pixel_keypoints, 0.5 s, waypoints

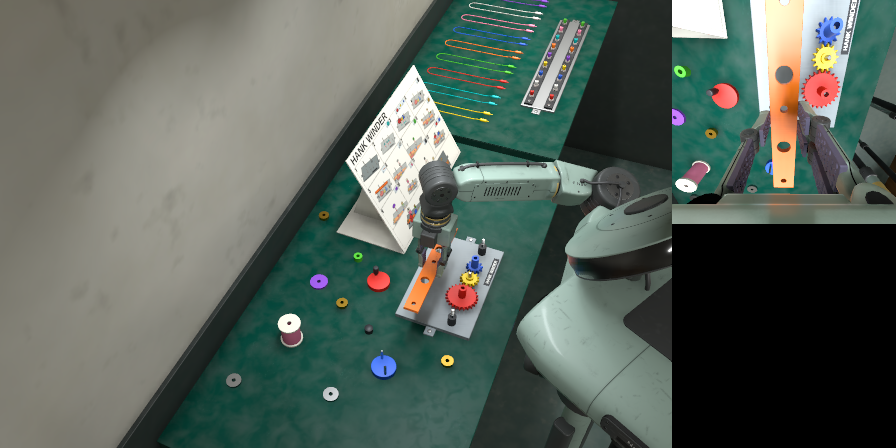R 217 86 1587, 5 68 73, 90 28 -33, 33. Base. Camera 1361, -6 -68 -73

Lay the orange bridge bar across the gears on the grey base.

R636501523627552518637557525 B500500500
